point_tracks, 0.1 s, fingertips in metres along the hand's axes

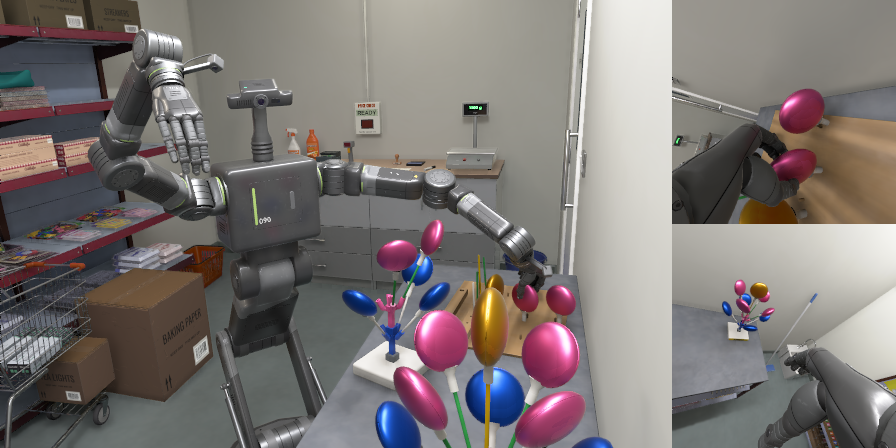R -255 -111 942, 6 96 28, 47 22 -85, 96, tips 15 -12 123, 21 106 124, 4 106 125, -13 107 122, -28 104 102. L 555 201 1535, -12 83 55, -87 18 -45, 29, tips 17 -25 125, 21 -70 126, 3 -69 126, -10 -40 66, -21 -39 60. Base. Camera 1547, -6 -96 -28
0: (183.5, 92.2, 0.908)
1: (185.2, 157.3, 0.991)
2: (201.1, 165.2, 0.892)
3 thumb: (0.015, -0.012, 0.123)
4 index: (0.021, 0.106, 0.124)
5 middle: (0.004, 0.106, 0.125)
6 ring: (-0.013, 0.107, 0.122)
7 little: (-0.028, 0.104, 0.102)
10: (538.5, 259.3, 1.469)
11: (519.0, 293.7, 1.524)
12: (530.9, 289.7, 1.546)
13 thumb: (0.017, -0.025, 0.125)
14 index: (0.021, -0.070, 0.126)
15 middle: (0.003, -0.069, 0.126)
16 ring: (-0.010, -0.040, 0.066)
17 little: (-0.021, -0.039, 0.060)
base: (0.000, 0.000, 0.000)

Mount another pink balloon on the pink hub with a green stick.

0: (183.6, 92.2, 0.908)
1: (185.3, 157.3, 0.991)
2: (201.1, 165.1, 0.892)
10: (538.4, 259.4, 1.469)
11: (520.9, 293.2, 1.527)
12: (529.0, 290.5, 1.543)
13 thumb: (0.017, -0.039, 0.122)
14 index: (0.020, -0.062, 0.124)
15 middle: (0.004, -0.061, 0.123)
16 ring: (-0.010, -0.040, 0.065)
17 little: (-0.021, -0.039, 0.059)
